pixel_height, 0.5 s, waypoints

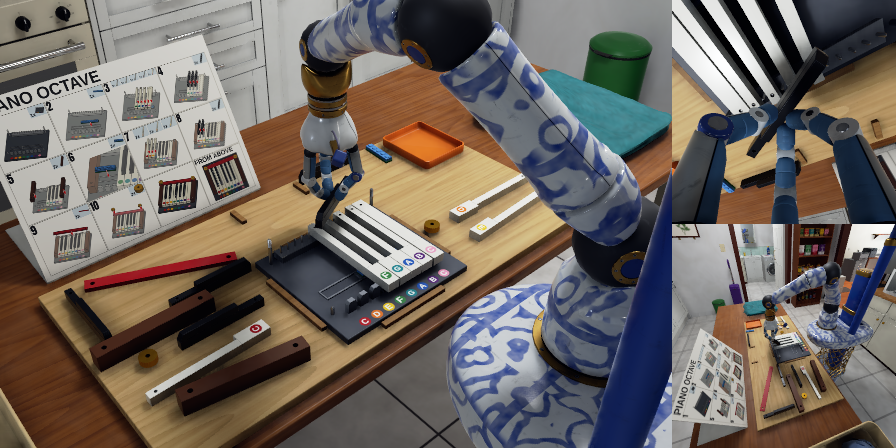R -21 660 993, 1 100 1, -94 0 33, 7, tips 0 -15 147, 7 7 145, -8 7 145. Base. Camera 765, -1 59 81, 100 2 0

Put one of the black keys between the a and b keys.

R359202104500412497493t500508497i496495497m503496497 B500500500
